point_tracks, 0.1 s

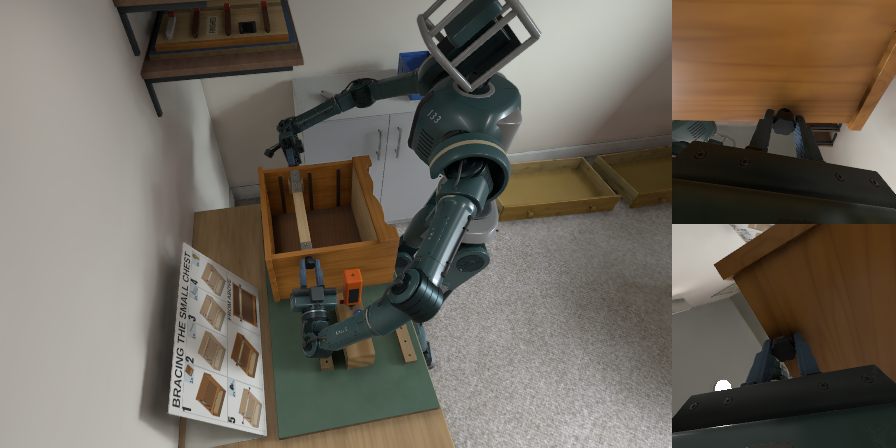R -139 -186 1333, 17 73 -66, 22 62 75, 29. L -69 107 1072, -13 -87 47, -95 -2 -30, 29. Base. Camera 1850, 0 -67 -75
0: (288.7, 144.0, 1.412)
1: (290.1, 160.7, 1.315)
2: (294.5, 171.5, 1.351)
10: (313.6, 308.0, 1.016)
11: (299.8, 263.8, 1.065)
12: (317.7, 263.5, 1.080)
base: (0.000, 0.000, 0.000)

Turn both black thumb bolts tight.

0: (289.1, 144.9, 1.415)
1: (289.3, 162.5, 1.320)
2: (296.1, 171.6, 1.352)
10: (311.1, 308.4, 1.015)
11: (301.1, 263.1, 1.064)
12: (316.7, 265.4, 1.085)
